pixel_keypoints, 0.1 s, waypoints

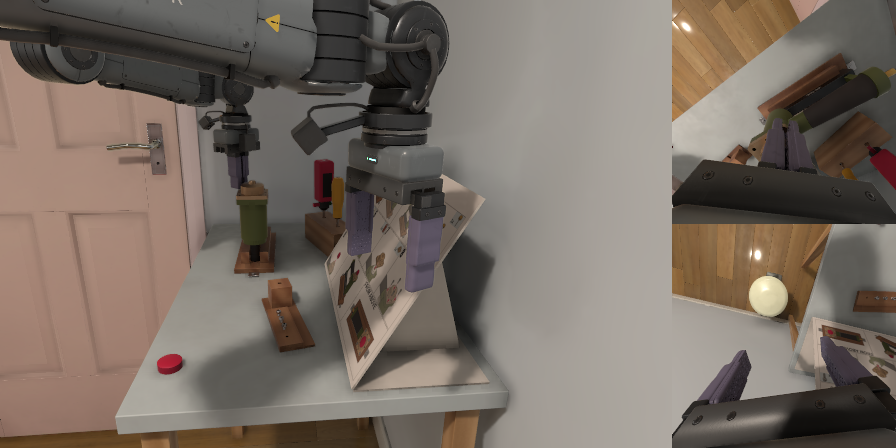R 54 37 456, -2 95 31, -51 -27 82, 94. L -225 -96 998, -2 95 31, 61 -23 76, 8. Base. Camera 414, 2 -95 -31

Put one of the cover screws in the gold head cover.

R556382500 L400359500407436498399438503 B500500500
